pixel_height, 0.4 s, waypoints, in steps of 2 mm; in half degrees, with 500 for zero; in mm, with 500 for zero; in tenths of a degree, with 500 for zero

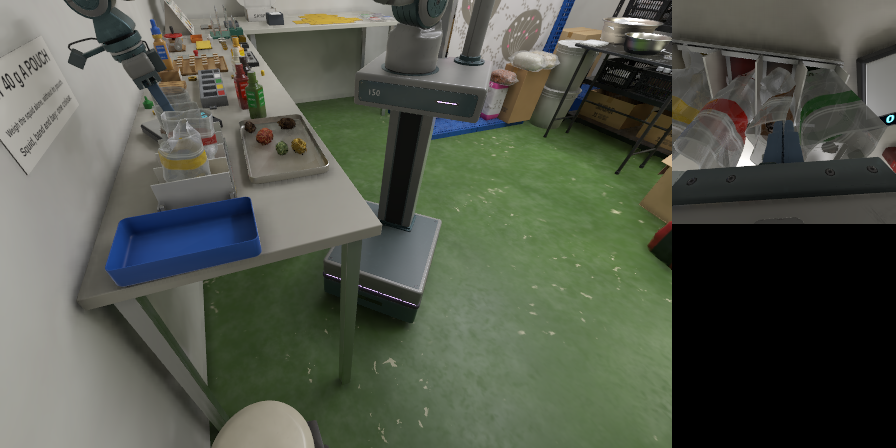R -378 264 689, 21 97 14, -53 -1 85, 0. Base. Camera 1236, 0 66 75, 100 0 0

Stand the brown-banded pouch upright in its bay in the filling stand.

R168112483500500500513 B500500500
